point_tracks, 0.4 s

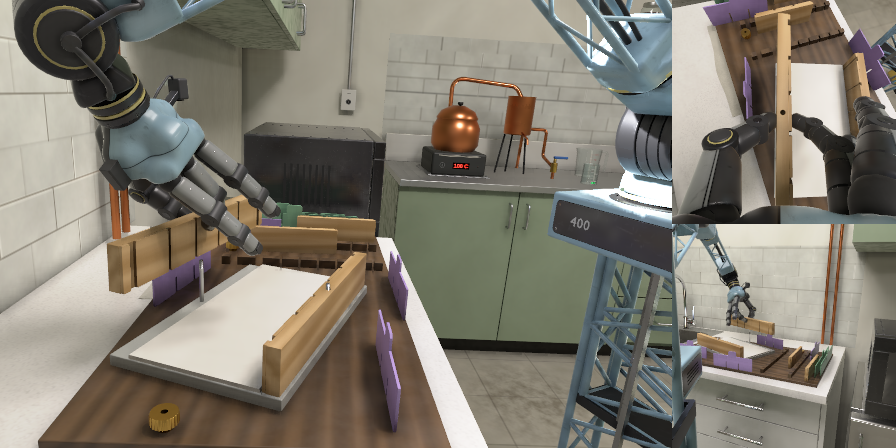R -189 -11 652, 20 62 76, 93 11 -34, 13, tips 0 -20 175, 30 99 175, 0 17 178, -30 99 175. Camera 331, 6 -96 -26
0: (149.6, 148.4, 0.561)
1: (183.4, 213.5, 0.658)
2: (204.0, 216.2, 0.646)
3: (0.000, -0.020, 0.175)
4: (0.030, 0.099, 0.175)
5: (0.000, 0.017, 0.178)
6: (-0.030, 0.099, 0.175)

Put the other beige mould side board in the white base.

0: (148.9, 153.5, 0.564)
1: (187.4, 218.8, 0.657)
2: (199.9, 220.2, 0.650)
3: (0.000, 0.003, 0.164)
5: (0.000, -0.020, 0.158)
